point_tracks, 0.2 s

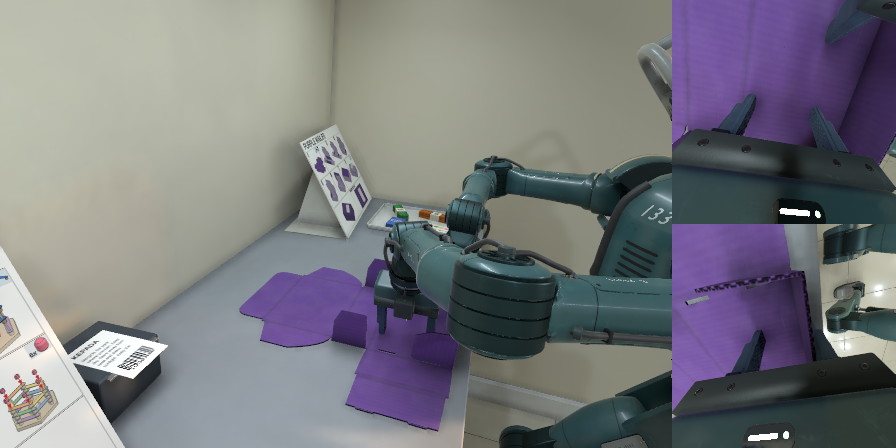R 225 181 890, -7 93 35, 94 18 -29, 56. L 128 199 819, 4 83 56, 94 16 -29, 75. Base. Camera 480, 5 -94 -35
0: (456.8, 258.9, 0.848)
1: (428.3, 308.6, 0.901)
2: (466.4, 317.5, 0.879)
10: (408.1, 281.8, 0.752)
11: (430.3, 336.6, 0.805)
12: (379.4, 324.7, 0.833)
base: (0.000, 0.000, 0.000)

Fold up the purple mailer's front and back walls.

0: (454.2, 263.4, 0.852)
1: (427.1, 313.2, 0.905)
2: (465.2, 321.4, 0.883)
10: (407.5, 287.2, 0.755)
11: (430.5, 341.9, 0.807)
12: (379.6, 330.0, 0.836)
